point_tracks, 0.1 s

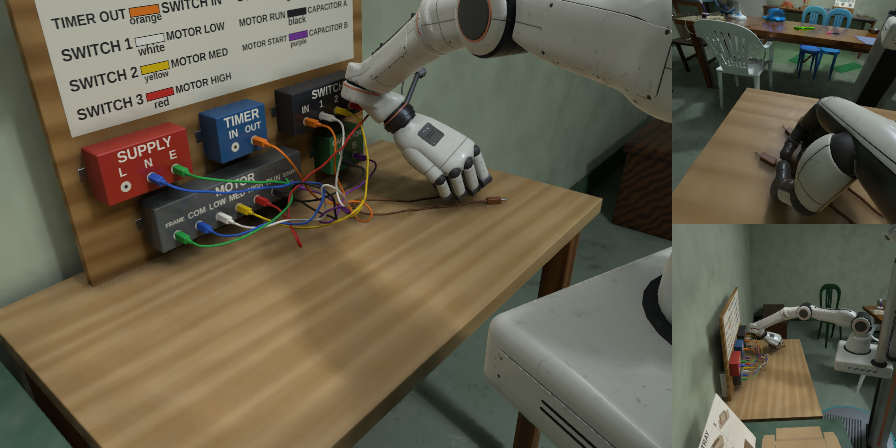R 261 -70 1133, 41 61 68, 64 34 -69, 0, tips 25 52 154, 26 76 156, 9 62 100, -14 58 89, -31 56 81. Base. Camera 497, -4 -88 -48
0: (448.6, 145.9, 1.052)
1: (460.8, 186.5, 1.140)
2: (468.7, 189.4, 1.126)
3: (0.025, 0.052, 0.154)
4: (0.026, 0.076, 0.156)
5: (0.009, 0.062, 0.100)
6: (-0.014, 0.058, 0.089)
7: (-0.031, 0.056, 0.081)
base: (0.000, 0.000, 0.000)

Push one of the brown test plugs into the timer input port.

0: (449.0, 139.4, 1.045)
1: (459.5, 180.1, 1.136)
2: (471.2, 184.4, 1.116)
3: (0.024, 0.044, 0.155)
4: (0.025, 0.089, 0.157)
5: (0.009, 0.061, 0.105)
6: (-0.014, 0.058, 0.092)
7: (-0.031, 0.056, 0.083)
